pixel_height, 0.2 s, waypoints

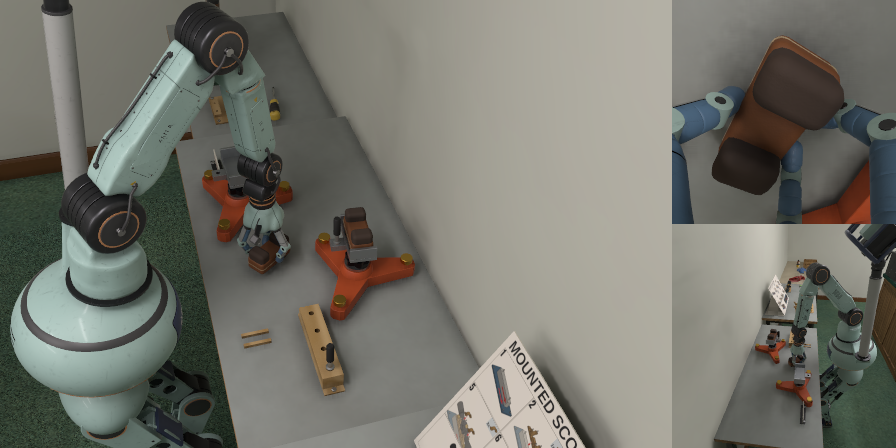R -152 1199 1240, 0 100 0, -79 0 61, 46, tips 0 -40 147, 19 19 143, -18 19 143. Base. Camera 1237, 1 67 74, 100 -1 0

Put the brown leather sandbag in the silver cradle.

R264239068500493500485t500527492i487485492m513484492
